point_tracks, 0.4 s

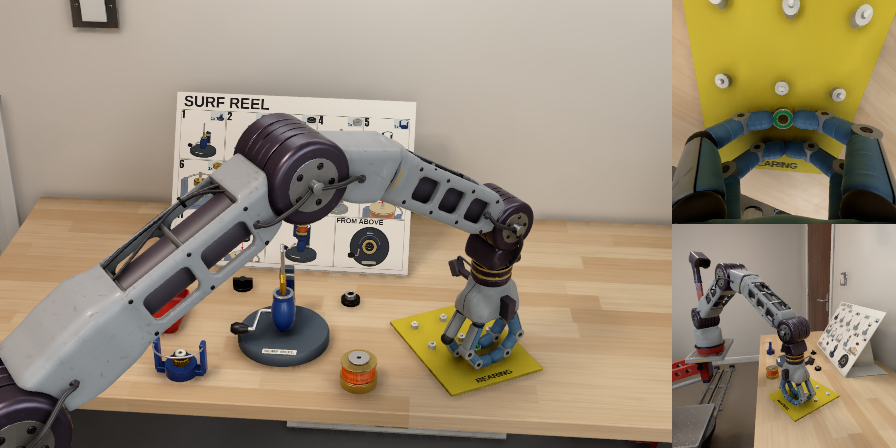R 223 206 1553, -2 86 50, 85 -26 47, 18, tips 19 -17 130, 18 16 130, -18 7 130, -18 -7 130. Camera 952, 1 -87 -50
0: (487.6, 292.1, 1.493)
1: (470.6, 360.6, 1.544)
2: (489.6, 352.9, 1.562)
3: (0.019, -0.017, 0.130)
4: (0.018, 0.016, 0.130)
5: (-0.018, 0.007, 0.130)
6: (-0.018, -0.007, 0.130)

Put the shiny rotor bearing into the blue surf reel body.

0: (487.7, 290.4, 1.491)
1: (474.6, 357.5, 1.546)
2: (486.0, 352.9, 1.557)
3: (0.019, -0.014, 0.130)
4: (0.018, 0.012, 0.129)
5: (-0.018, 0.004, 0.128)
6: (-0.018, -0.004, 0.128)
